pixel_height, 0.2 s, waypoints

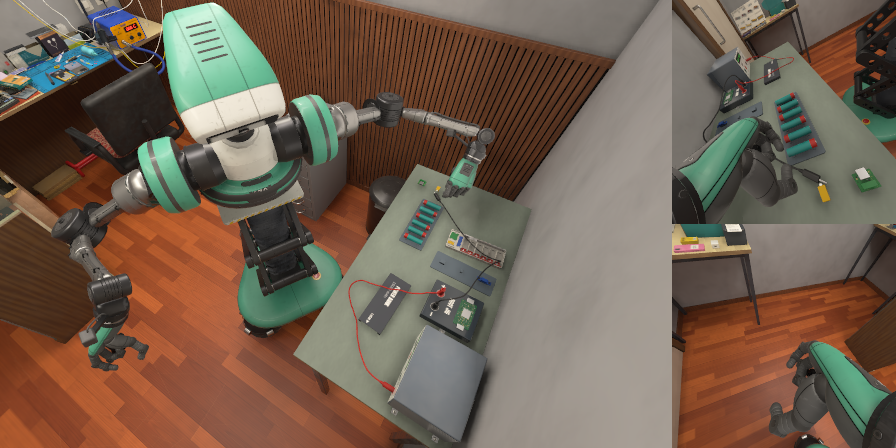R -511 811 152, 35 87 -34, -92 26 -30, 37, tips 15 11 114, 15 83 114, 6 44 74, -10 40 66, -22 39 59. L 379 876 734, -17 98 8, 43 0 90, 11, tips 18 -29 107, 17 -66 108, 6 -43 74, -10 -40 66, -21 -39 59. Base. Camera 945, -1 83 56, 100 2 0

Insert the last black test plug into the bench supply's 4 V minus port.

R128362134500500500499t500500500i500500500m500500500r500499500l500500499 L444190057507516509499t499500500i500500500m500500500r500500500l500500500 B500500500
